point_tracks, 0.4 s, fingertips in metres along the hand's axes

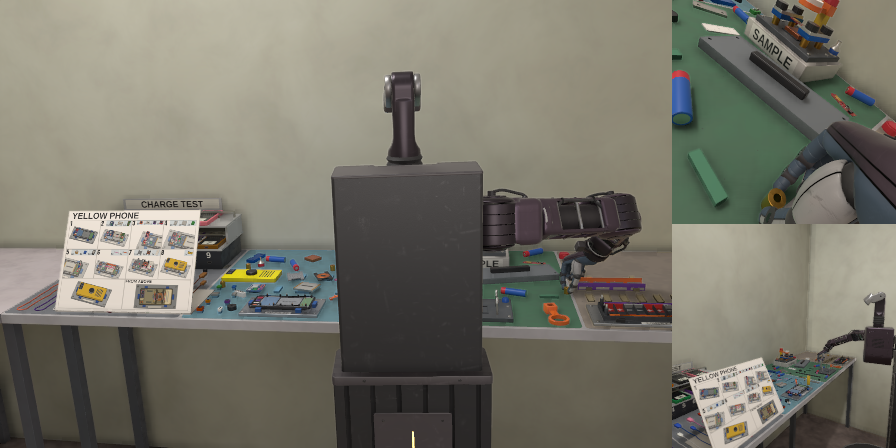R 602 165 1770, -19 96 19, -26 -24 94, 6, tips 12 26 105, 13 52 105, 5 37 62, -8 34 56, -18 33 50. Base. Camera 669, -5 -96 -26
0: (578.0, 242.2, 1.747)
1: (569.2, 287.9, 1.758)
2: (563.4, 284.7, 1.782)
3 thumb: (0.012, 0.026, 0.105)
4 index: (0.013, 0.052, 0.105)
5 middle: (0.005, 0.037, 0.062)
6 ring: (-0.008, 0.034, 0.056)
7 little: (-0.018, 0.033, 0.050)
base: (0.000, 0.000, 0.000)

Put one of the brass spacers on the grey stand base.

0: (578.1, 242.2, 1.747)
1: (568.6, 287.6, 1.761)
2: (564.1, 285.1, 1.779)
3 thumb: (0.013, 0.036, 0.101)
4 index: (0.015, 0.041, 0.102)
5 middle: (0.006, 0.037, 0.060)
6 ring: (-0.008, 0.034, 0.053)
7 little: (-0.018, 0.033, 0.048)
